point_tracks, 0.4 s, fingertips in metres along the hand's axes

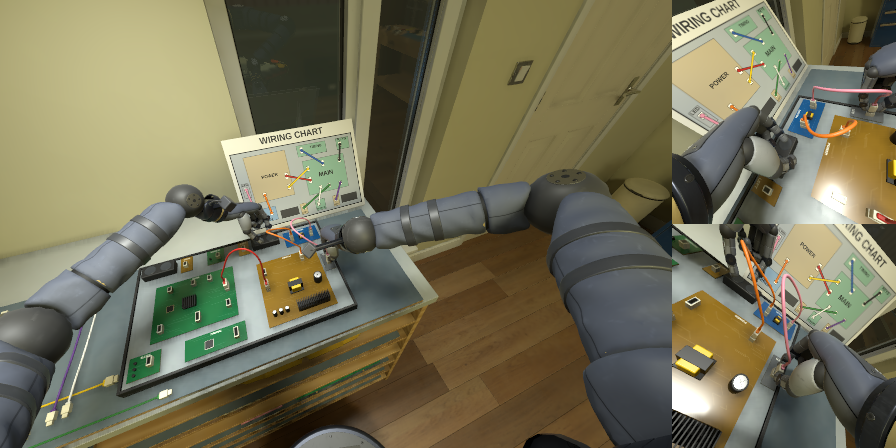R -17 88 696, -6 69 72, -40 -68 62, 0, tips 16 38 124, 18 59 126, 6 45 63, -10 43 56, -22 42 51. L -203 30 716, 35 76 56, -40 65 -64, 13, tips 15 -27 125, 15 -66 125, 6 -44 74, -10 -40 66, -22 -39 60. Base. Camera 625, 0 -70 -71
0: (330.7, 225.2, 0.609)
1: (330.2, 257.9, 0.690)
2: (327.4, 252.4, 0.702)
3 thumb: (0.016, 0.038, 0.124)
4 index: (0.018, 0.059, 0.126)
5 middle: (0.006, 0.045, 0.063)
6 ring: (-0.010, 0.043, 0.056)
7 little: (-0.022, 0.042, 0.051)
10: (239.3, 199.2, 0.649)
11: (259.5, 237.5, 0.706)
12: (266.3, 229.6, 0.727)
13 thumb: (0.015, -0.027, 0.125)
14 index: (0.015, -0.066, 0.125)
15 middle: (0.006, -0.044, 0.074)
16 ring: (-0.010, -0.040, 0.066)
17 little: (-0.022, -0.039, 0.060)
base: (0.000, 0.000, 0.000)

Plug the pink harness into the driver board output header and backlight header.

0: (331.0, 228.8, 0.611)
1: (330.0, 260.0, 0.694)
2: (327.4, 254.2, 0.706)
3 thumb: (0.019, 0.065, 0.112)
4 index: (0.021, 0.032, 0.113)
7 little: (-0.022, 0.042, 0.050)
10: (239.2, 199.2, 0.650)
11: (259.4, 237.6, 0.706)
12: (266.2, 229.6, 0.727)
13 thumb: (0.015, -0.027, 0.124)
15 middle: (0.006, -0.044, 0.073)
17 little: (-0.021, -0.039, 0.060)
